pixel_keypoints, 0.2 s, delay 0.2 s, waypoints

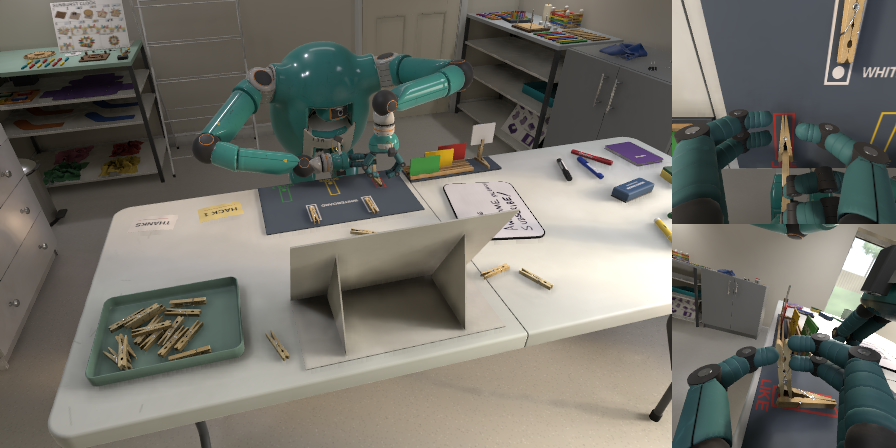R 126 -218 1440, 97 -15 17, 21 26 -94, 8, tips 0 -14 129, 12 12 130, -12 12 130. L 144 -145 1381, 3 83 56, -98 13 -13, 23, tips 0 20 129, 12 -19 130, -12 -20 131. Base. Camera 1451, -3 -82 -57

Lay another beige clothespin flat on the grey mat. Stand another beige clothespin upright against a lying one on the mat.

R503408492538399488540403496t500517488i500485491m500485491 L548368485539424485555421486t500500500i500500500m500500500 B500500500
